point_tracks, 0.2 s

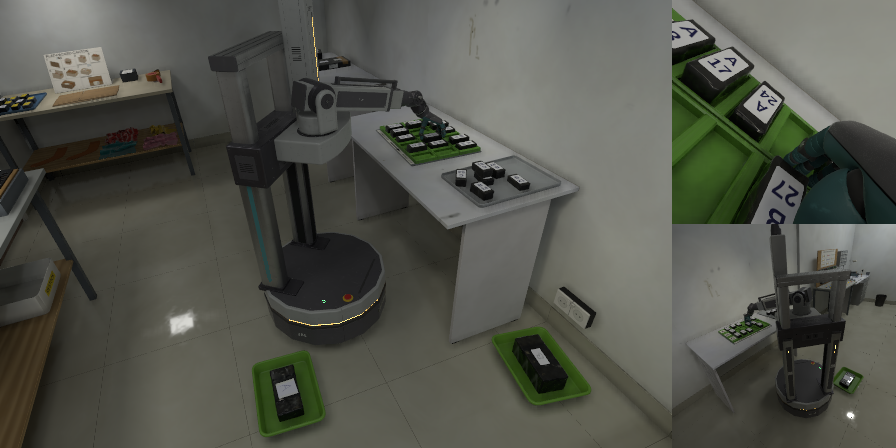R 465 -432 1989, 7 82 57, 96 -21 17, 87, tips 15 -2 122, 21 100 120, 4 100 123, -13 97 120, -28 95 102. Base. Camera 1587, -8 -82 -57
0: (432.0, 110.3, 1.921)
1: (420.4, 136.2, 1.980)
2: (440.6, 132.4, 1.999)
3: (0.015, -0.002, 0.122)
4: (0.021, 0.100, 0.120)
5: (0.004, 0.100, 0.123)
6: (-0.013, 0.097, 0.120)
7: (-0.028, 0.095, 0.102)
base: (0.000, 0.000, 0.000)

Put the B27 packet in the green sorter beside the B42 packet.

0: (431.9, 111.4, 1.924)
1: (421.7, 137.0, 1.985)
2: (439.1, 133.7, 2.001)
3: (0.016, 0.008, 0.123)
4: (0.021, 0.092, 0.122)
5: (0.004, 0.098, 0.124)
7: (-0.028, 0.096, 0.102)
